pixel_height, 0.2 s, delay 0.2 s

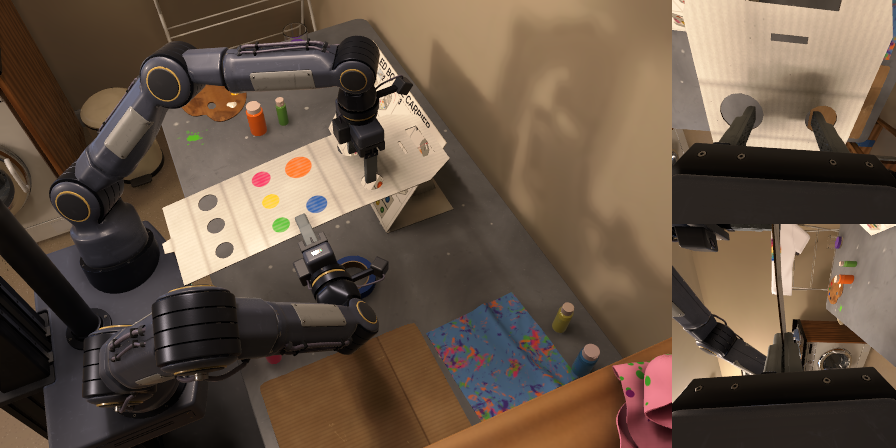R -123 846 641, -37 0 93, 11 99 4, 1. L -14 824 763, 0 100 0, 37 0 -93, 72. Base. Camera 1250, -6 80 60, 100 8 0

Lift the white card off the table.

R302222405500500500499 L360152448500500500500
